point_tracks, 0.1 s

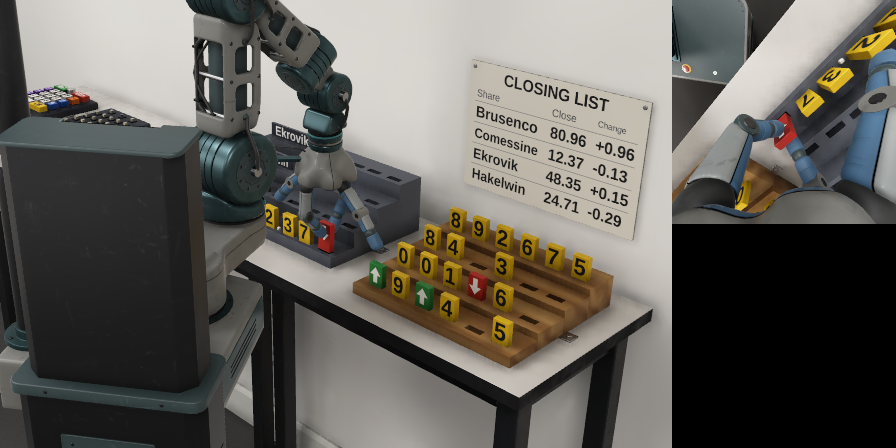R -17 4 1769, 1 87 49, 72 -35 60, 8, tips 0 -13 157, 124 0 138, 0 14 159, -124 0 138. Base. Camera 764, 1 -91 -41
0: (324.6, 165.2, 1.710)
1: (319.8, 228.0, 1.761)
2: (331.0, 222.6, 1.778)
3: (0.000, -0.013, 0.157)
4: (0.124, 0.000, 0.138)
5: (0.000, 0.014, 0.159)
6: (-0.124, 0.000, 0.138)
base: (0.000, 0.000, 0.000)

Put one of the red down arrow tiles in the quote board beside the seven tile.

0: (324.2, 169.7, 1.714)
1: (321.4, 231.4, 1.768)
2: (329.4, 227.4, 1.780)
3: (0.000, -0.008, 0.155)
5: (0.000, 0.006, 0.155)
